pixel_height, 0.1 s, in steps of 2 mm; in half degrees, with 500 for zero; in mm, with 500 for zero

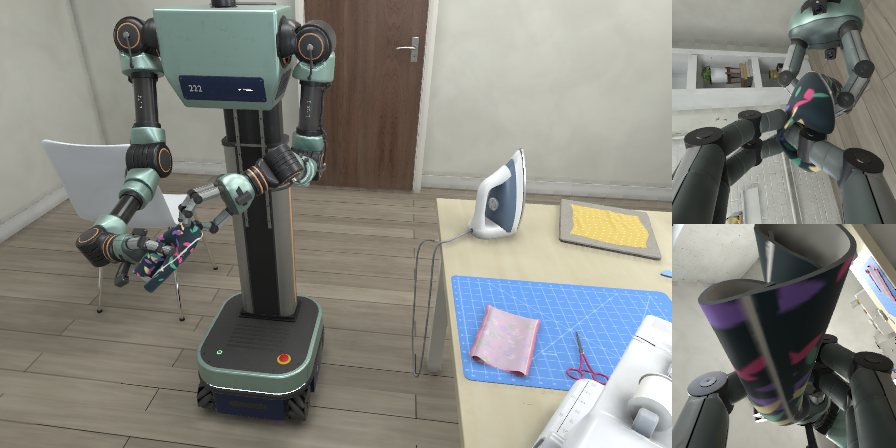R -331 494 785, 88 -22 -43, 43 76 49, 0, tips 0 -3 141, 12 11 142, -12 11 142. L -298 441 809, -78 31 -54, 25 95 18, 0, tips 0 7 143, 12 -6 142, -12 -5 141. Camera 1448, 0 48 88, 100 0 0

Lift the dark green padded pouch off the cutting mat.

R170250477t500507497i500484494m500484495 L186221504t500496498i500502499m500502500
